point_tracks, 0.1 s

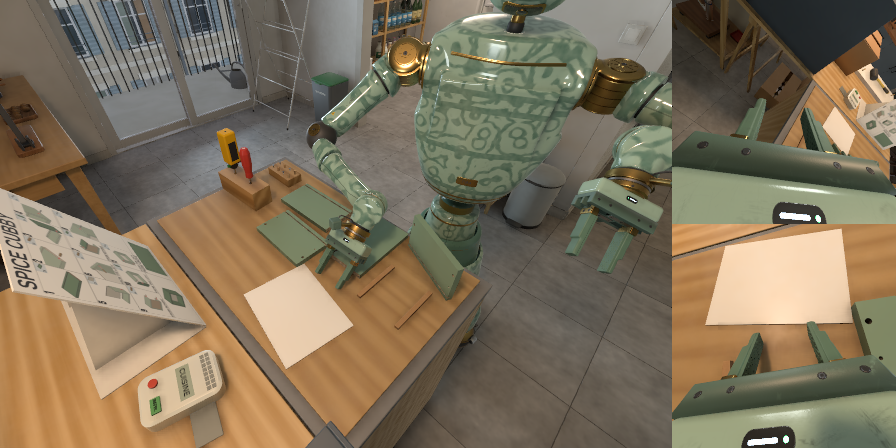R -16 137 842, -50 86 8, -73 -47 50, 62. L 425 56 539, -48 88 -4, -88 -48 3, 50. Base. Camera 704, -1 -73 -68
0: (352.0, 236.1, 0.832)
1: (340.4, 284.5, 0.821)
2: (317.8, 267.2, 0.862)
10: (621.4, 193.6, 0.544)
11: (570.8, 246.2, 0.539)
12: (608.4, 266.4, 0.538)
base: (0.000, 0.000, 0.000)

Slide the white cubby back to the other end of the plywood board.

0: (352.0, 236.7, 0.833)
1: (340.3, 285.1, 0.822)
2: (317.7, 267.7, 0.863)
10: (621.3, 193.8, 0.544)
11: (570.7, 246.3, 0.540)
12: (608.3, 266.6, 0.538)
